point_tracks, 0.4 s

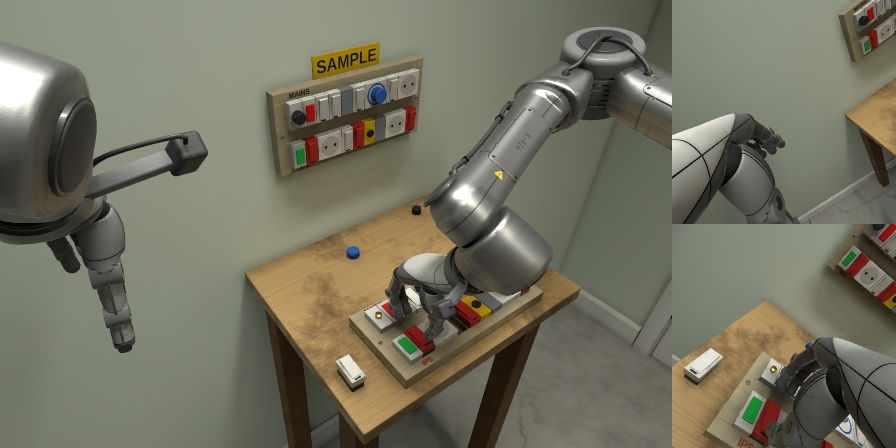R 121 148 693, 2 80 60, -56 -49 67, 41, tips 14 22 134, 26 79 135, 7 79 135, -11 43 71. L -202 59 413, 3 80 60, 56 49 -67, 104, tips 9 10 133, 25 -112 135, 6 -113 135, -11 -113 131. Base. Camera 605, -2 -80 -60
0: (421.3, 261.2, 0.621)
1: (428.0, 332.8, 0.672)
2: (401.1, 307.6, 0.713)
3: (0.014, 0.022, 0.134)
4: (0.026, 0.079, 0.135)
5: (0.007, 0.079, 0.135)
6: (-0.011, 0.043, 0.071)
10: (62.9, 174.4, 0.341)
11: (130.9, 331.6, 0.372)
12: (99.7, 252.1, 0.455)
13: (0.009, 0.010, 0.133)
14: (0.025, -0.112, 0.135)
15: (0.006, -0.113, 0.135)
16: (-0.011, -0.113, 0.131)
base: (0.000, 0.000, 0.000)

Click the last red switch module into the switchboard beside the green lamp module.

0: (418.9, 262.3, 0.626)
1: (422.8, 330.7, 0.682)
2: (401.6, 310.6, 0.714)
3: (0.015, 0.028, 0.134)
4: (0.026, 0.073, 0.135)
5: (0.007, 0.073, 0.135)
10: (63.0, 174.5, 0.341)
11: (130.9, 331.7, 0.372)
12: (99.8, 252.3, 0.455)
